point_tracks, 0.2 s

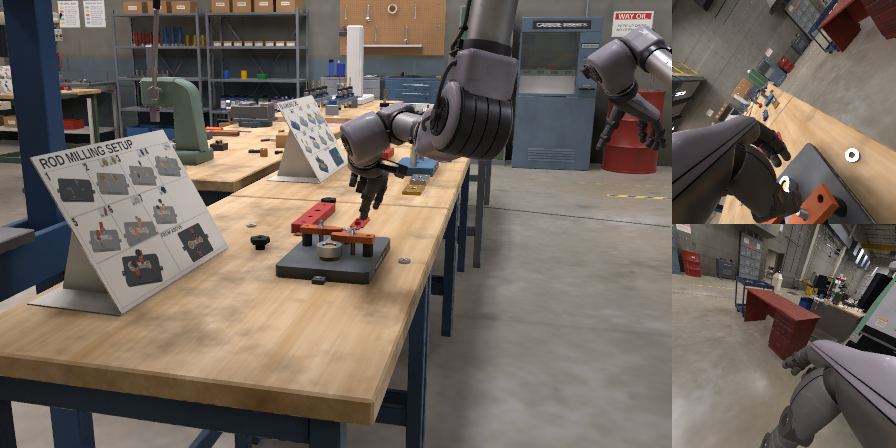R 639 -180 1495, -3 82 57, 96 -13 24, 96, tips 15 -12 123, 26 105 124, 5 106 125, -16 106 122, -40 102 103. L 68 -32 1390, -16 84 52, -34 44 -83, 40, tips 15 -19 124, 23 -74 125, 5 -74 125, -11 -40 66, -27 -38 60. Base. Camera 440, 0 -97 -25
0: (638.6, 91.1, 1.427)
1: (600.4, 144.3, 1.481)
2: (645.5, 139.1, 1.508)
3: (0.015, -0.012, 0.123)
4: (0.026, 0.105, 0.124)
5: (0.005, 0.106, 0.125)
6: (-0.016, 0.106, 0.122)
7: (-0.040, 0.102, 0.103)
10: (379.1, 155.2, 1.328)
11: (363.4, 213.5, 1.365)
12: (372.2, 201.2, 1.415)
13: (0.015, -0.019, 0.124)
14: (0.023, -0.074, 0.125)
15: (0.005, -0.074, 0.125)
16: (-0.011, -0.040, 0.066)
17: (-0.027, -0.038, 0.060)
base: (0.000, 0.000, 0.000)

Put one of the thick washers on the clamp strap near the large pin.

0: (638.5, 90.9, 1.427)
1: (600.3, 144.1, 1.481)
2: (645.4, 139.0, 1.508)
10: (380.9, 154.8, 1.327)
11: (366.1, 213.0, 1.366)
12: (375.0, 200.3, 1.415)
13: (0.015, -0.020, 0.124)
14: (0.023, -0.075, 0.125)
